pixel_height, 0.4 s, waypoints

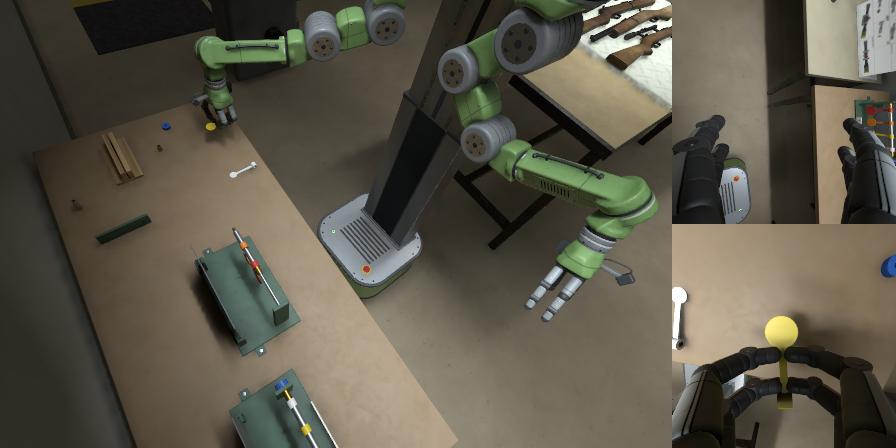R -285 878 883, -6 100 -3, -74 -2 67, 2, tips 19 -10 129, 18 8 129, -18 9 130, -18 -9 130. L 559 687 243, -17 86 -48, -79 -41 -46, 126, tips 18 74 147, 18 -74 147, -18 -74 147, -18 74 147. Base. Camera 948, 10 86 50, 99 -12 0

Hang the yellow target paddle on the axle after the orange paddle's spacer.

R223125090497451515498t500507496i500489494m500487492r500514492 L549299261 B500500500
